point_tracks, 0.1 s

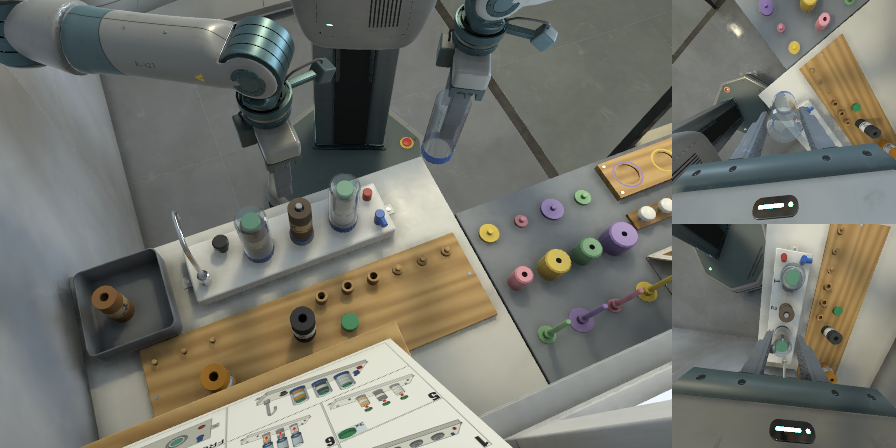R -92 -76 807, -1 43 90, 37 84 -40, 43. L 187 -180 838, -1 43 90, -15 89 -43, 57. Base. Camera 964, 1 -43 -90
0: (269.6, 130.2, 0.698)
1: (271.0, 159.6, 0.819)
2: (284.0, 191.2, 0.794)
10: (465.7, 62.5, 0.730)
11: (446.5, 133.3, 0.822)
12: (448.9, 96.1, 0.854)
base: (0.000, 0.000, 0.000)

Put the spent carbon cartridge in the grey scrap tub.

0: (269.4, 130.1, 0.698)
1: (270.0, 157.2, 0.821)
2: (285.0, 193.5, 0.792)
10: (465.5, 62.2, 0.729)
11: (446.7, 130.2, 0.824)
12: (448.7, 98.5, 0.852)
